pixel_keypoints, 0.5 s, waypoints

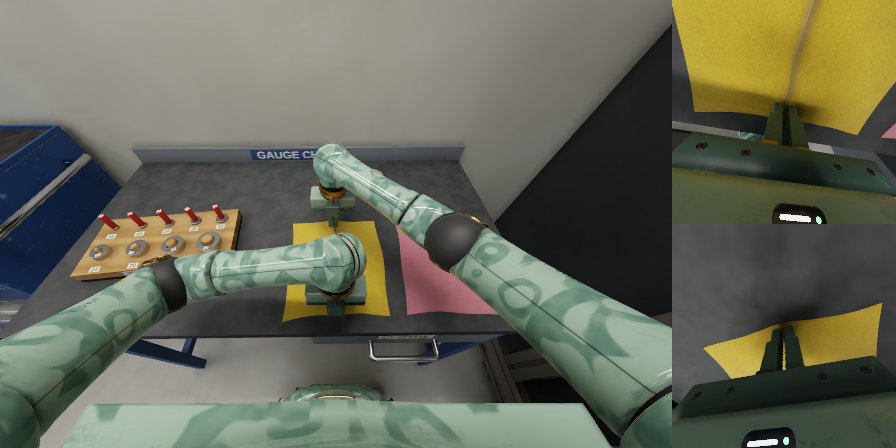R -8 -5 651, 0 62 79, 100 0 1, 6. L 0 184 502, 0 62 79, 100 0 -1, 6. Base. Head 0 52. Camera 1343, 0 -62 -79

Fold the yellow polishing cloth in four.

R496428429493479440499479440 L498570401503608420493608420 B500500500
